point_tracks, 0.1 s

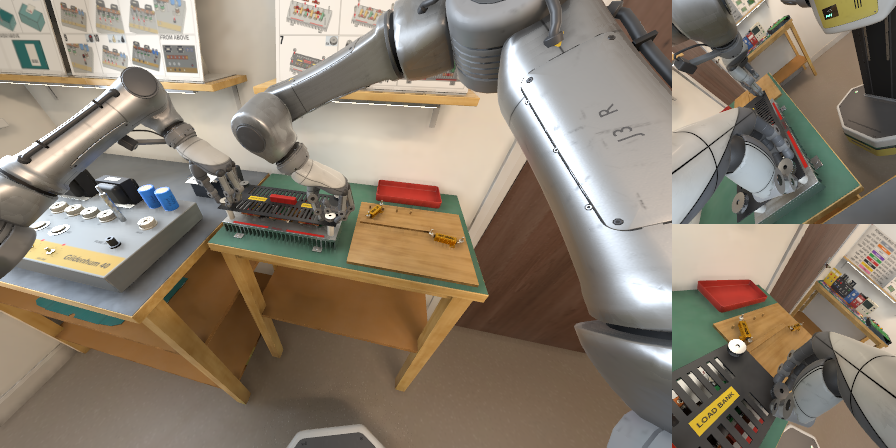R -15 -21 521, 0 75 66, 100 -1 1, 19, tips 16 33 135, 26 68 136, 7 69 136, -11 44 72. L -285 -63 568, 1 76 65, -97 -17 20, 21, tips 16 -34 135, 26 -70 135, 7 -71 135, -11 -44 71. Base. Head -5 41. Camera 421, 0 -76 -65
0: (327.4, 166.6, 0.442)
1: (320.1, 214.1, 0.520)
2: (337.1, 213.9, 0.521)
3: (0.016, 0.033, 0.135)
4: (0.026, 0.068, 0.136)
5: (0.007, 0.069, 0.136)
6: (-0.011, 0.044, 0.072)
10: (204.3, 152.8, 0.489)
11: (215.8, 197.1, 0.572)
12: (229.6, 199.5, 0.564)
13: (0.016, -0.034, 0.135)
14: (0.026, -0.070, 0.135)
15: (0.007, -0.071, 0.135)
16: (-0.011, -0.044, 0.071)
base: (0.000, 0.000, 0.000)
head: (-0.082, 0.708)

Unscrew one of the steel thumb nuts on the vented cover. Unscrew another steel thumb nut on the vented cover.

0: (327.2, 166.9, 0.443)
1: (323.7, 214.6, 0.520)
2: (333.2, 213.8, 0.523)
3: (0.018, 0.051, 0.129)
4: (0.024, 0.057, 0.132)
5: (0.007, 0.062, 0.132)
6: (-0.011, 0.044, 0.069)
10: (205.1, 152.9, 0.490)
11: (218.7, 198.0, 0.570)
12: (227.3, 198.8, 0.567)
13: (0.017, -0.049, 0.129)
14: (0.025, -0.061, 0.133)
15: (0.006, -0.062, 0.132)
16: (-0.011, -0.044, 0.068)
